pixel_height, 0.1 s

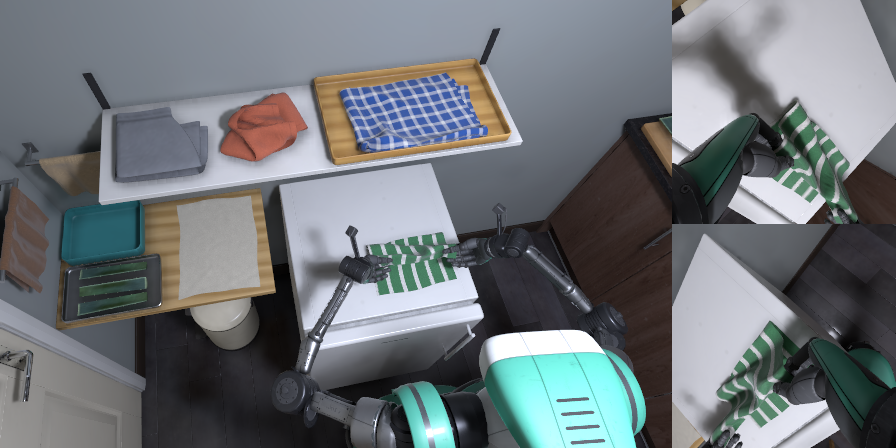R 389 1265 589, -90 43 -2, 39 84 39, 0, tips 15 36 126, 22 49 125, 4 48 126, -13 47 122, -28 49 109. L 200 1266 554, 85 43 32, 50 -84 -21, 0, tips 15 -39 126, 21 -51 126, 4 -48 126, -13 -47 122, -28 -49 109. Base. Camera 1360, 4 88 47, 100 -4 0

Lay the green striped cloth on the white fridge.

R448255083495500499500t501515495i498492498m500497498r500501500l500500500 L386265082495500499500t501486495i499510497m500504498r500499500l500499500 B500500500
